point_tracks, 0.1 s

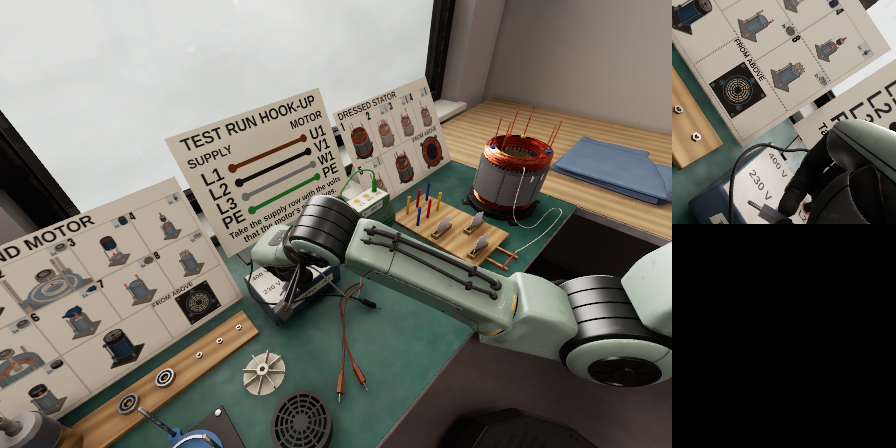R -88 109 596, 16 57 80, -83 -37 43, 0, tips 22 42 129, 25 66 131, 8 54 76, -14 52 67. Camera 1362, -7 -76 -65
0: (269.8, 247.7, 0.499)
1: (294.0, 281.0, 0.591)
2: (286.3, 276.4, 0.600)
3: (0.022, 0.042, 0.129)
4: (0.025, 0.066, 0.131)
5: (0.008, 0.054, 0.076)
6: (-0.014, 0.052, 0.067)

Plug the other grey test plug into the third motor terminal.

0: (272.0, 244.4, 0.498)
1: (296.4, 276.5, 0.593)
2: (288.5, 272.1, 0.601)
3: (0.023, 0.049, 0.126)
4: (0.026, 0.060, 0.128)
